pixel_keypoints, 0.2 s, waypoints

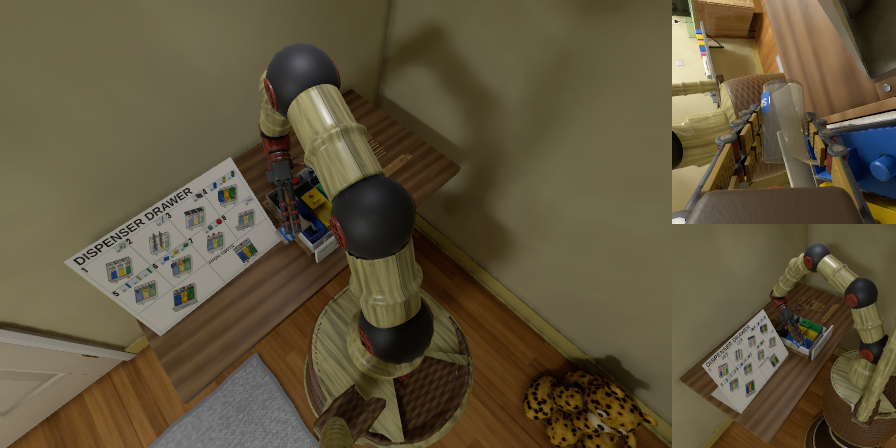R -123 5 851, 18 98 2, -12 0 99, 49. Base. Camera 862, 0 -49 -87

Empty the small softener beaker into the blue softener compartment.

R449440502458502507456502496 B500500500
